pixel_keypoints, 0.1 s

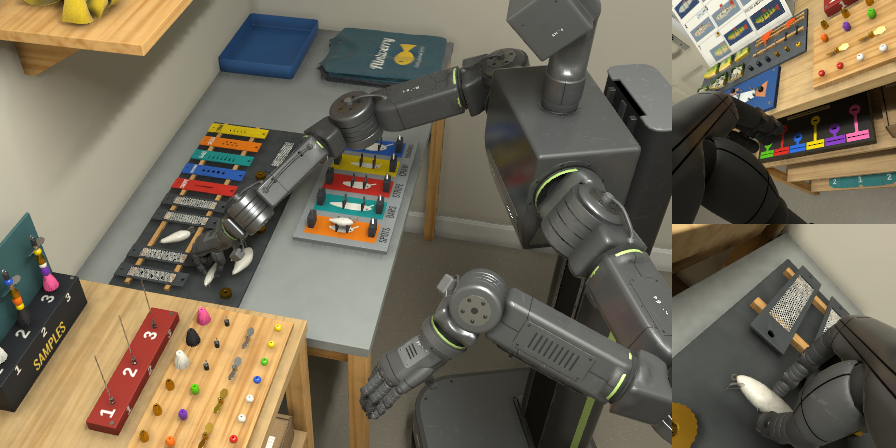R -266 102 1569, -1 74 67, -98 -14 14, 6, tips 12 25 105, 13 52 106, 5 36 62, -8 34 55, -18 33 50. L 91 240 1061, 2 74 67, 96 -20 19, 81, tips 13 10 103, 18 -89 104, 3 -90 105, -11 -90 102, -24 -88 86. Base. Camera 1963, -2 -74 -67

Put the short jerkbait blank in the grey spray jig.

R368508500379572500369570500t501509497i502491496m500500498r500500498l500500498 L565669500595736500529761500
